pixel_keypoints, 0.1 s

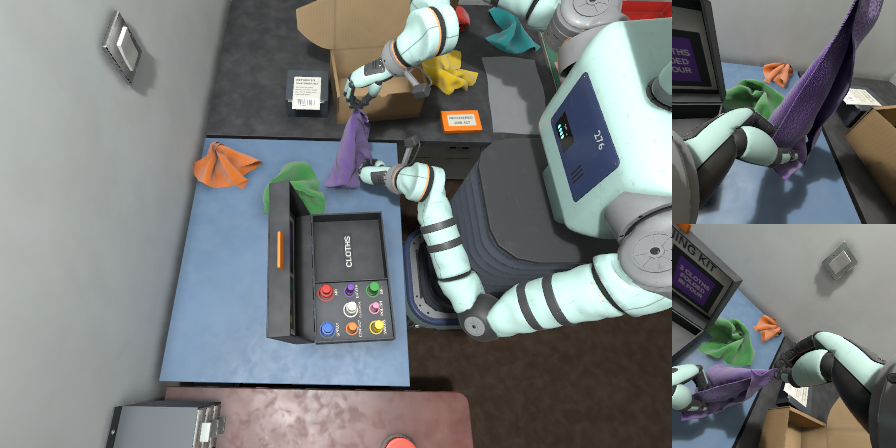R 55 -247 759, -2 38 92, -99 -12 2, 0, tips 12 42 103, 18 53 105, 4 48 103. L 83 -152 899, 1 -48 88, 96 -25 -14, 0, tips 14 -33 105, 18 -41 105, 5 -38 106. Base. Camera 870, 2 -39 -92

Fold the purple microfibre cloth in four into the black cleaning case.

R533244502532314502522313502t502511496i499492498m501499500 L537432475537410483530412482t502477489i497514493m499508496 B500500500
